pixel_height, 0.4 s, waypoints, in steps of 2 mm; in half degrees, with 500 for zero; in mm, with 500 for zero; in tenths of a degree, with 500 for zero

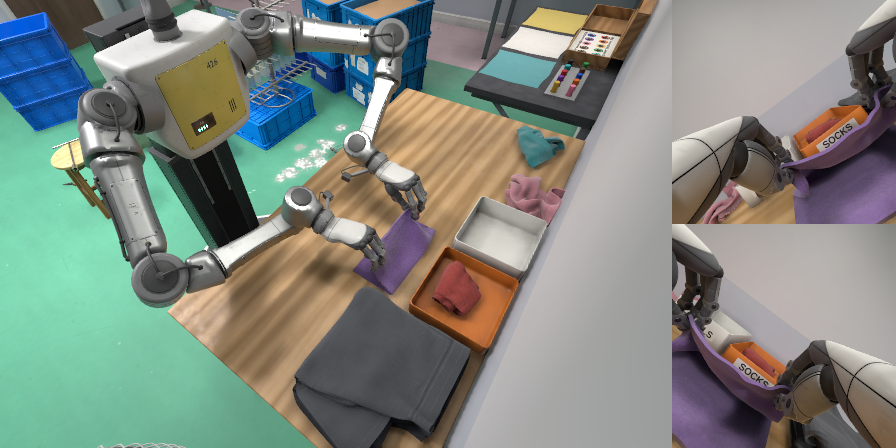R 50 720 463, 47 84 -27, 73 -54 -42, 0, tips 18 46 133, 26 60 135, 6 60 135, -11 54 131. L 159 719 611, 41 84 -37, -62 55 56, 0, tips 18 -47 133, 26 -62 136, 6 -58 134, -11 -54 132. Base. Camera 1601, -5 78 63, 100 7 0

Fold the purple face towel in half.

R370259432495500491501t501512495i497491497m500496498r500500500 L406212433494500493500t501488495i497513495m500503498 B500500500
